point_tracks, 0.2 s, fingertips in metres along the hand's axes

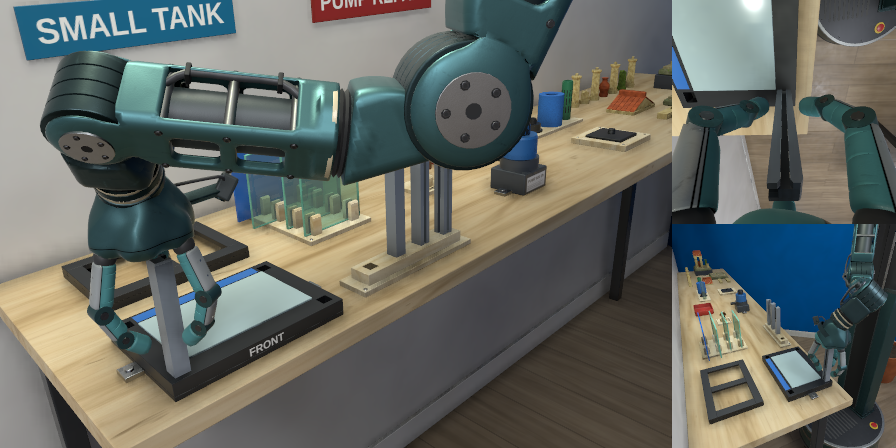R -166 101 598, 9 91 40, 19 38 -91, 36, tips 0 -26 152, 23 13 152, -22 13 152. Base. Camera 1238, -6 -92 -38
0: (139.2, 213.7, 0.550)
1: (167.1, 311.8, 0.623)
2: (163.6, 342.0, 0.572)
3 thumb: (0.000, -0.026, 0.152)
4 index: (0.023, 0.013, 0.152)
5 middle: (-0.022, 0.013, 0.152)
base: (0.000, 0.000, 0.000)

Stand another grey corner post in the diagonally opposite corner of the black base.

0: (136.3, 199.3, 0.545)
1: (164.7, 300.1, 0.617)
2: (161.0, 329.3, 0.567)
5 middle: (-0.023, 0.013, 0.152)
